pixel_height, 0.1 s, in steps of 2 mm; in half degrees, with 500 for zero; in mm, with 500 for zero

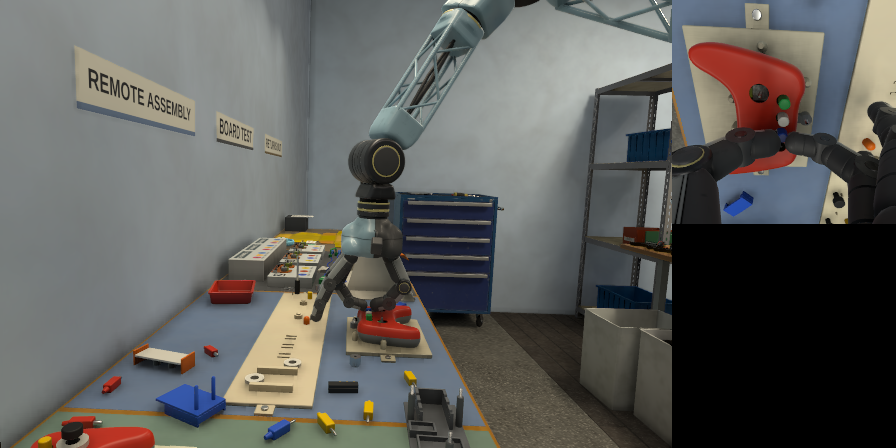R 67 253 810, -2 100 0, -100 -2 5, 3, tips 0 -15 157, 30 95 176, 0 11 160, -30 95 176. Camera 1103, 0 11 99, 100 -3 0

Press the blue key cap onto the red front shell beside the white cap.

R367308426500500500502t500499500i500500499m500501500r500500500
